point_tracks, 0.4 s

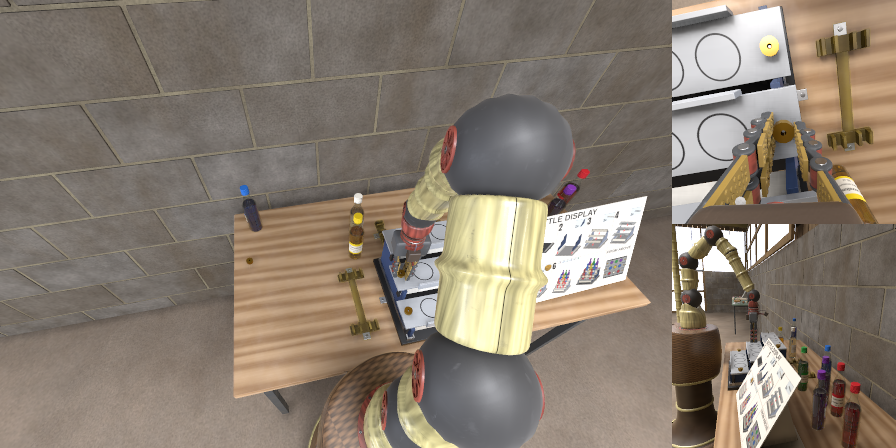R 198 144 923, 0 63 77, -100 5 -4, 22. Base. Camera 1714, 0 -63 -77
0: (407.6, 248.0, 0.830)
1: (407.1, 270.1, 0.923)
2: (393.4, 270.8, 0.922)
base: (0.000, 0.000, 0.000)

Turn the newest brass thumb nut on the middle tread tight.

0: (407.8, 248.1, 0.829)
1: (409.1, 270.2, 0.923)
2: (391.7, 271.1, 0.921)
